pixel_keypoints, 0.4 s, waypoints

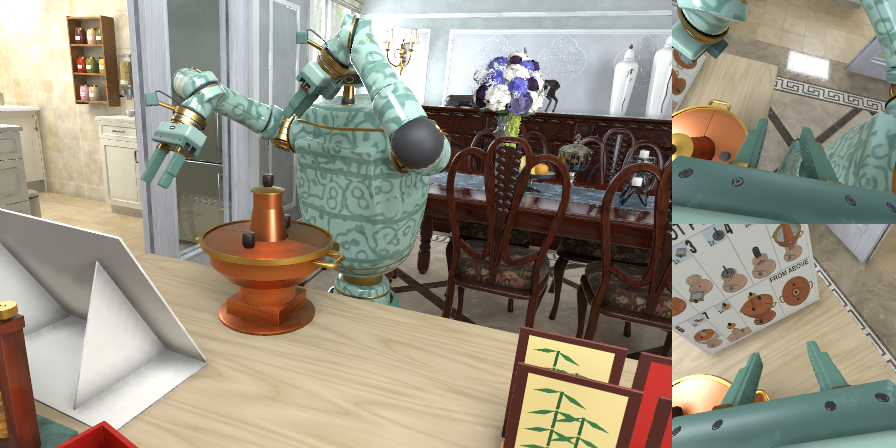R -364 -91 937, -41 89 -20, -76 -21 62, 55. L -93 -252 1037, -63 62 46, 39 -25 88, 40. Base. Camera 1234, 5 -96 -28

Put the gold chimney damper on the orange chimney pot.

done
